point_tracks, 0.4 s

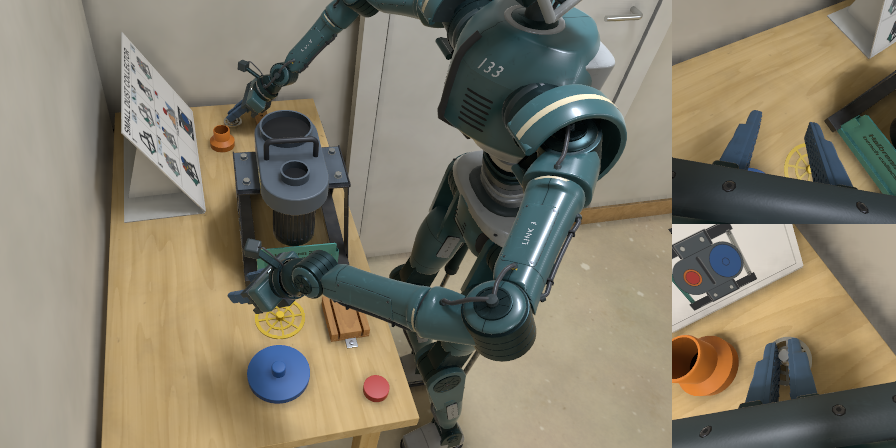R -293 -307 1736, -75 43 50, 5 -72 69, 10. L -167 116 1126, -65 18 74, 53 -58 61, 45. Base. Camera 1084, 6 -69 -72
0: (260.5, 91.0, 1.675)
1: (230.3, 117.3, 1.725)
2: (232.1, 110.9, 1.746)
10: (282.4, 279.2, 1.038)
11: (254.5, 275.0, 1.146)
12: (232.5, 297.9, 1.106)
base: (0.000, 0.000, 0.000)

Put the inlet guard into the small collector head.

0: (255.0, 75.1, 1.617)
1: (224.3, 101.7, 1.670)
2: (225.6, 97.4, 1.684)
10: (282.4, 279.2, 1.038)
11: (254.6, 275.1, 1.146)
12: (232.5, 298.0, 1.106)
